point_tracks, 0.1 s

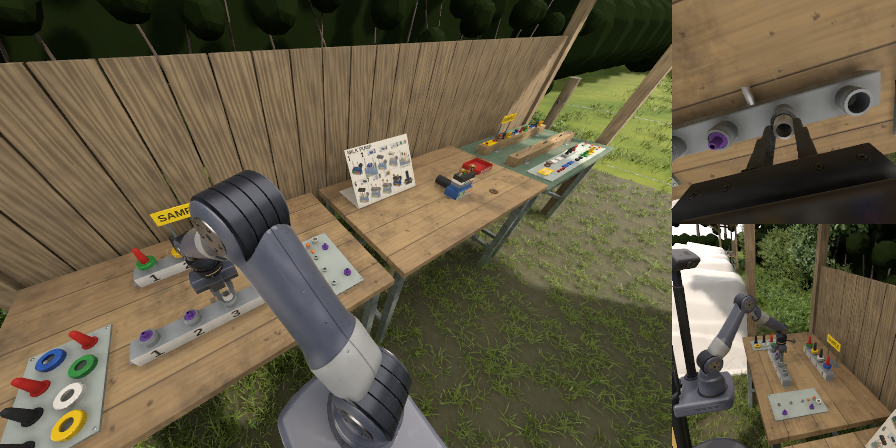R -341 214 693, 0 75 67, 84 -36 40, 28. Base. Camera 1578, 0 -74 -67
0: (210.3, 268.4, 0.613)
1: (216.7, 295.9, 0.683)
2: (232.7, 288.5, 0.702)
base: (0.000, 0.000, 0.000)

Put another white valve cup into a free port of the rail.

0: (210.8, 268.7, 0.613)
1: (218.6, 295.4, 0.685)
2: (231.6, 289.4, 0.701)
